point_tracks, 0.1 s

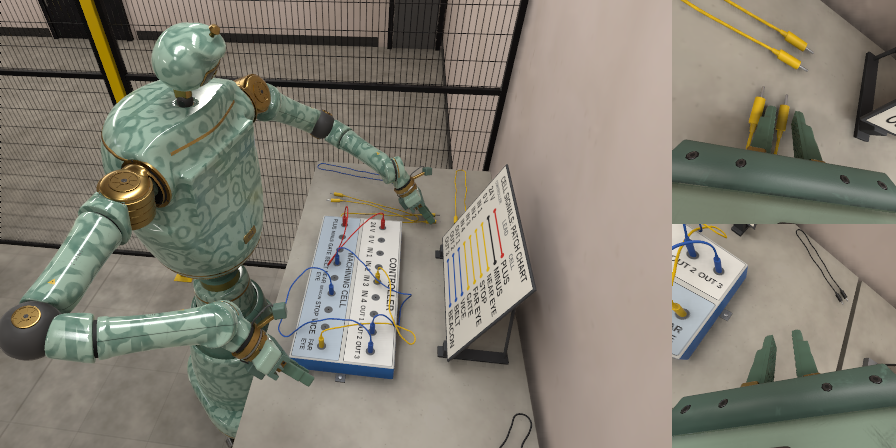R -63 299 924, 72 58 39, 39 13 -91, 22. L 304 -19 1516, 63 70 34, -4 47 -88, 22. Base. Camera 1024, -2 -74 -67
0: (255.3, 345.7, 0.877)
1: (299.6, 370.2, 0.943)
2: (306.5, 379.2, 0.905)
10: (407.7, 190.2, 1.475)
11: (430.0, 220.0, 1.497)
12: (428.2, 214.2, 1.534)
base: (0.000, 0.000, 0.000)

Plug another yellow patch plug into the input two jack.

0: (255.3, 345.6, 0.877)
1: (299.6, 370.2, 0.943)
2: (306.5, 379.2, 0.905)
10: (407.3, 190.6, 1.475)
11: (429.6, 220.4, 1.498)
12: (427.8, 214.5, 1.535)
